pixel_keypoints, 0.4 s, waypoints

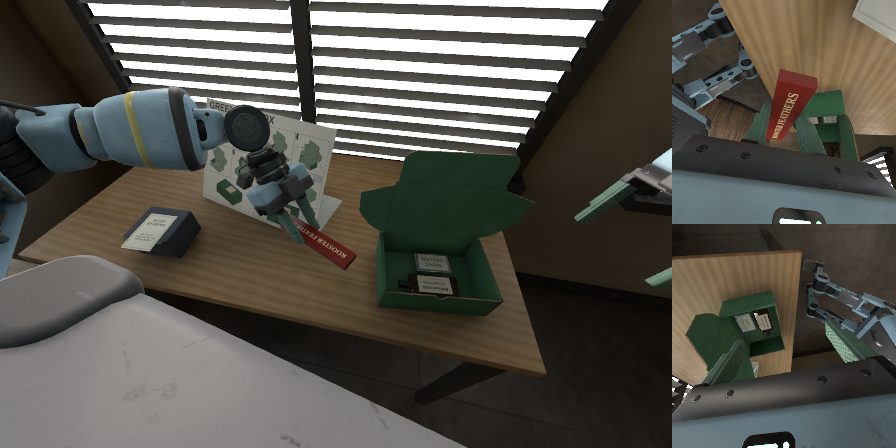R 398 28 338, -37 70 61, 0 66 -75, 110. L -60 14 484, 41 81 41, 62 -58 53, 35. Base. Head 22 48. Camera 540, 0 -67 -74

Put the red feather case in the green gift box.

R881422500 L438429500477498497461519504 B519439553 E497499
